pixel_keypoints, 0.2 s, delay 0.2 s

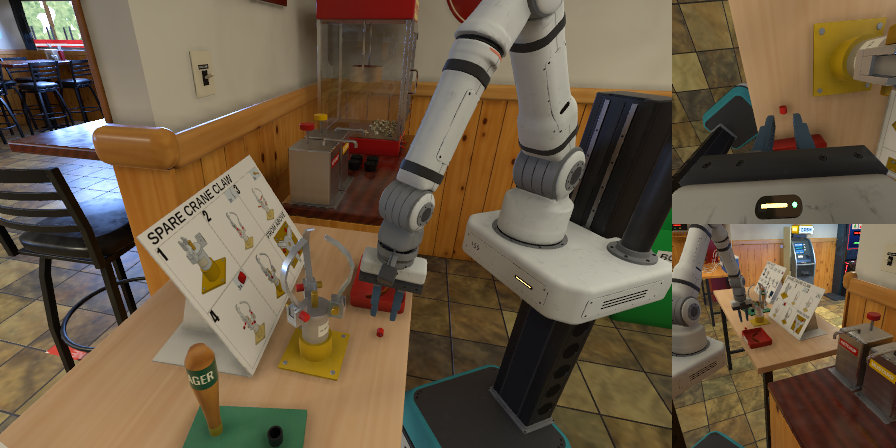R 91 165 672, -10 87 48, -97 -20 17, 25. Base. Camera 1423, 1 -89 -46

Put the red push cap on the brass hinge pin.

R550556528556636521533629523 B500500500
